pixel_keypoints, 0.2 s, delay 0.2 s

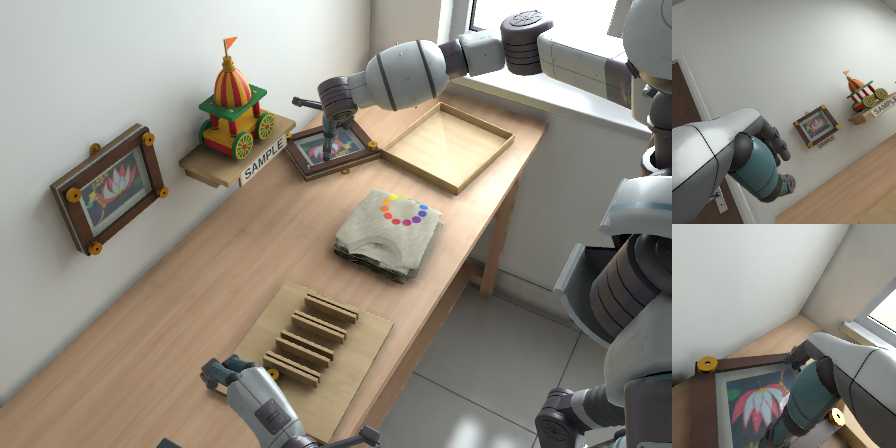R -3 -231 1747, -8 67 74, 28 -70 66, 119, tips 23 -13 152, 33 129 154, 9 130 155. L -161 250 978, -55 9 83, 47 85 22, 24, tips 21 -35 153, 30 -80 155, 6 -80 155. Base. Camera 1112, -1 -71 -71

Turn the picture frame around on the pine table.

R504316504500395501500347504t497498499i501501500m500500500 L430760500400759500387728501t500500500m500500500 B500500500
